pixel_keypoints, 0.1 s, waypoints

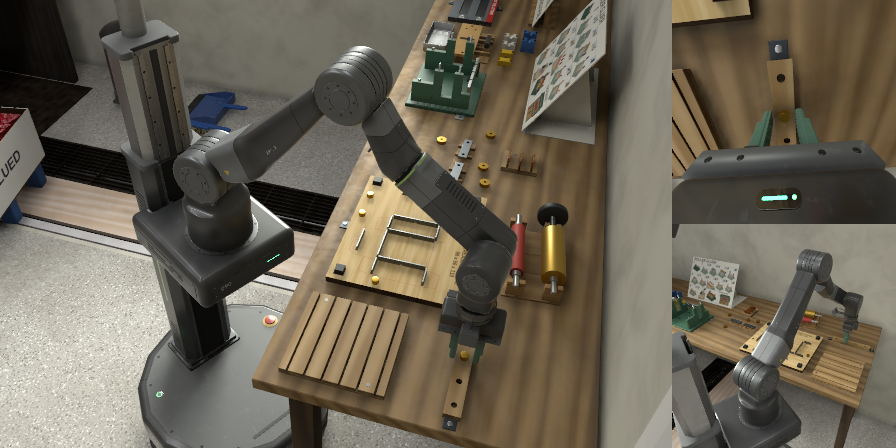R 241 242 1245, 0 73 68, 95 21 -22, 32. Base. Camera 1039, 0 -73 -68

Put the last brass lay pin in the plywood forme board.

R636630500621689497633693502 B500500500
